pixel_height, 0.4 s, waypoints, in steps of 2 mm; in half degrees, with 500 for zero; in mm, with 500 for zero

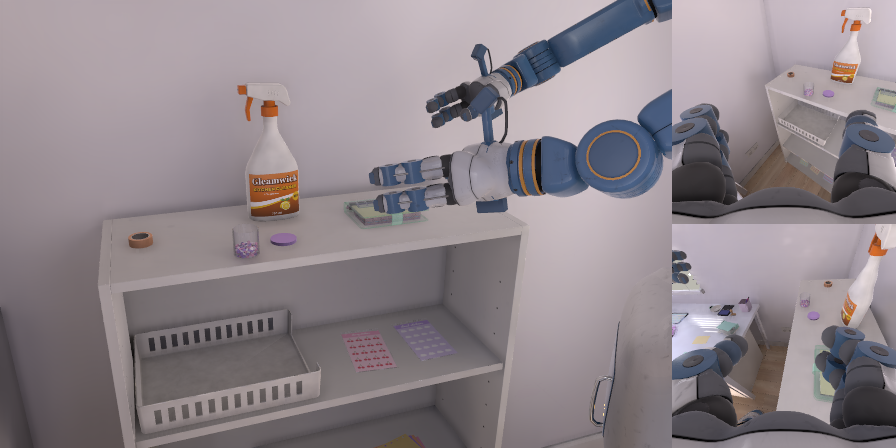R 213 206 1070, -80 34 -49, -46 17 87, 69, tips 0 -47 116, 15 44 118, -15 44 118. L 97 205 669, -82 23 52, 55 6 84, 115, tips 0 72 116, 15 -71 117, -15 -71 117. Camera 1482, 0 37 93, 100 0 0

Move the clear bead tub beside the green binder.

R406135621507514498488t500507500i500494500m500494500 L417176638
